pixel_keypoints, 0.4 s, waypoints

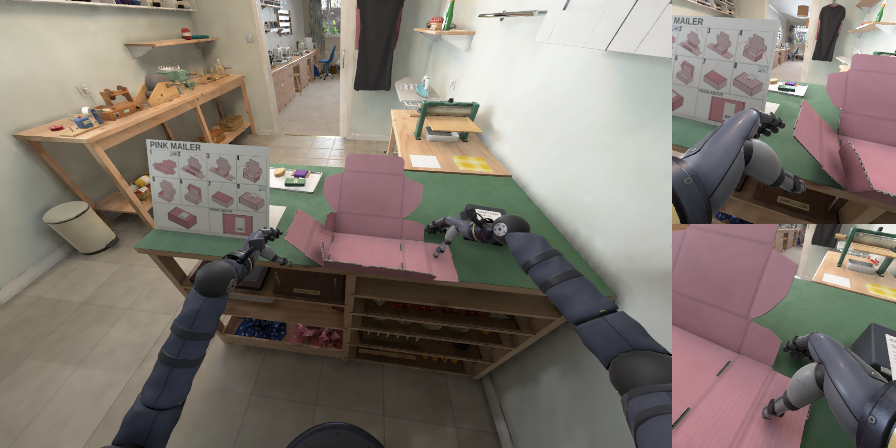R 313 55 725, -48 61 63, 7 -69 72, 91, tips 15 -7 124, 21 99 125, 3 100 126, -12 101 121, -28 100 105. L -153 68 638, 57 24 79, 40 75 -52, 89, tips 15 5 125, 21 -99 126, 4 -98 125, -13 -99 122, -27 -98 106. Base. Head 2 42. Camera 548, 0 -74 -67

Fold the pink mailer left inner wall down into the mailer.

R621490520593543505583502511t500497499i500504500m501503500r499501501l500503499 L409522501451556504442514497t500500500i500500500m500500500r500500500l500498499 B500500500 E499500
